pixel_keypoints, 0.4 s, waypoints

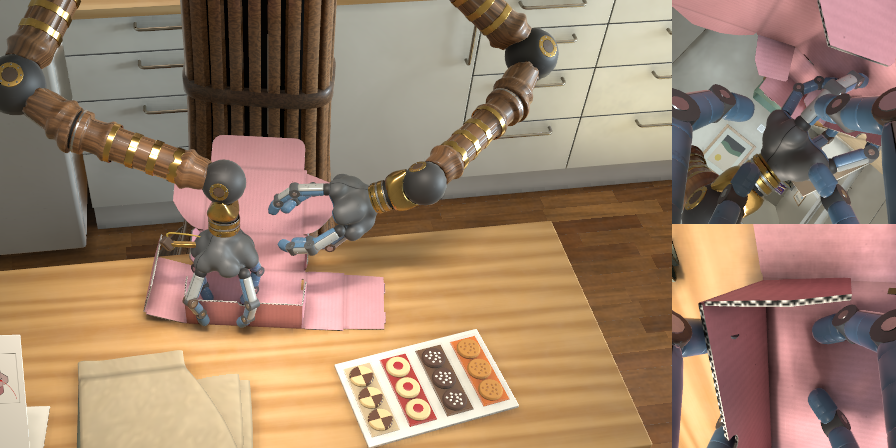R -218 164 1914, -5 85 52, 71 -34 62, 81, tips 0 -52 178, 49 -3 177, -1 49 177, -50 -1 179. L -93 2 1890, -92 28 29, 40 65 65, 79, tips 0 50 179, 48 0 178, -1 -49 179, -49 -1 178. Base. Camera 2365, 5 -70 -71

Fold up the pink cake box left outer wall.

R389550505370640504407614502t500505499i497503501m502497501r506500499 L507441538462488537443442540t500499500i500500500m500499501r500500501 B500500500
